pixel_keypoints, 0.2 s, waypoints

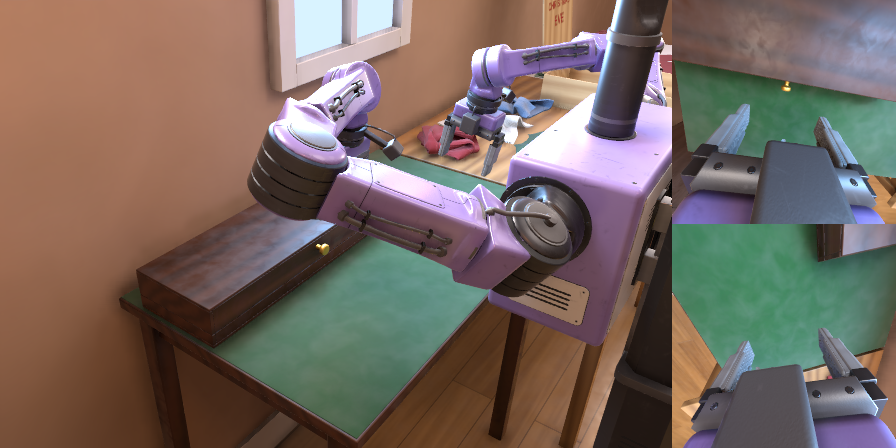R 277 -139 1320, -14 79 59, -78 -46 42, 94. L 0 -43 1088, -12 81 58, 60 -40 69, 94. Base. Camera 692, 0 -86 -51

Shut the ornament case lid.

done
